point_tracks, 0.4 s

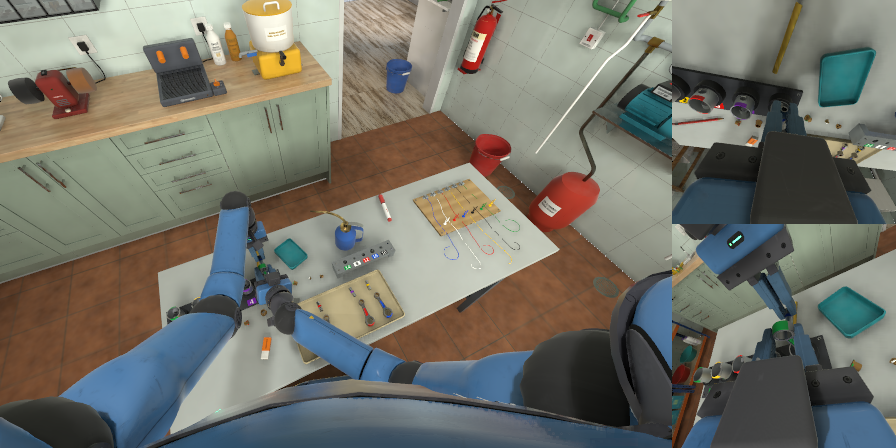R -226 148 853, -50 -39 78, 87 -16 47, 29. L -255 104 904, 9 71 70, 91 -34 23, 11. Base. Camera 1725, 0 -57 -82
0: (275.1, 292.9, 0.760)
1: (254.7, 272.2, 0.842)
2: (270.3, 268.5, 0.865)
10: (246.7, 229.6, 0.820)
11: (262.5, 252.9, 0.908)
12: (253.5, 256.3, 0.901)
base: (0.000, 0.000, 0.000)

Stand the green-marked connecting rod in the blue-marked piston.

0: (275.5, 293.9, 0.765)
1: (255.9, 273.0, 0.847)
2: (270.0, 269.6, 0.869)
10: (246.6, 229.6, 0.820)
11: (261.0, 253.4, 0.907)
12: (255.0, 255.7, 0.902)
